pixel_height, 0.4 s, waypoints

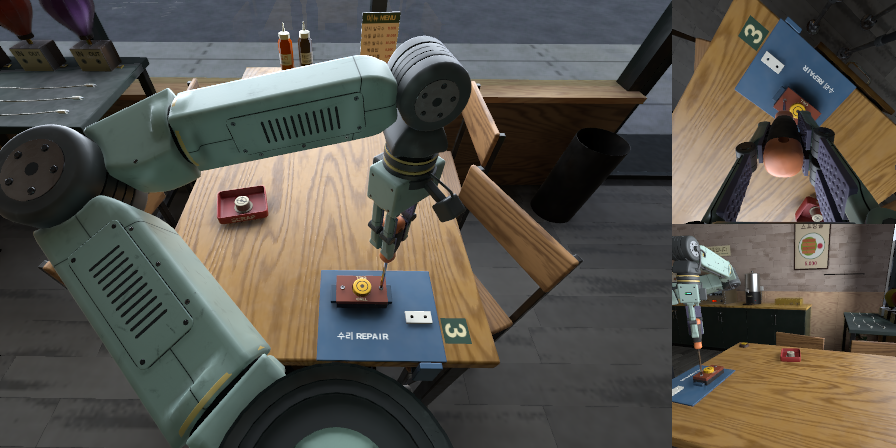R 90 395 306, 0 100 0, -80 0 -60, 30. Base. Head 0 50. Camera 596, 0 77 64, 100 0 0

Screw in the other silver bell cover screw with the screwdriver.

R392237199501603500491
